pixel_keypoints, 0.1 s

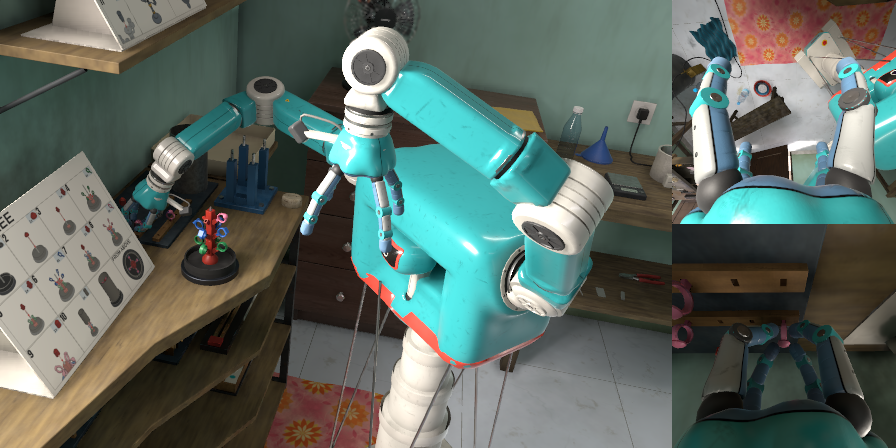R -480 -5 1556, -54 69 48, -71 -6 -70, 22, tips 0 -17 123, 16 0 124, 0 18 123, -16 0 123. L 25 -9 869, -10 86 50, -51 -48 72, 126, tips 0 73 123, 73 0 123, 0 -73 123, -73 0 123. Base. Camera 1679, 10 -86 -49

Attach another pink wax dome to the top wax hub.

R321443500307497498295495502t500505500i494500500m500495500r506500500 L529365500
